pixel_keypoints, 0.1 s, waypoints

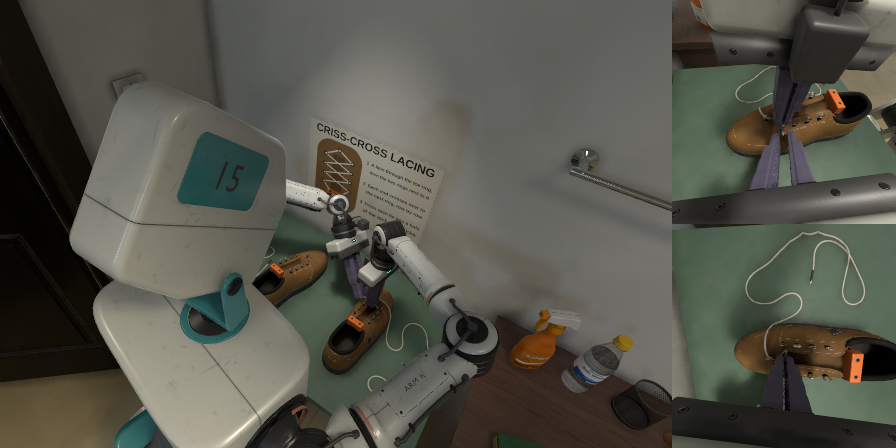R 101 213 1003, -9 73 68, -70 44 -56, 4. L 71 194 1027, 26 96 10, -65 25 -72, 14. Base. Camera 924, 9 -72 -68

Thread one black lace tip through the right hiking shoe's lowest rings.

R542572500537610497533615502 L514543498521607498528600498 B500500500
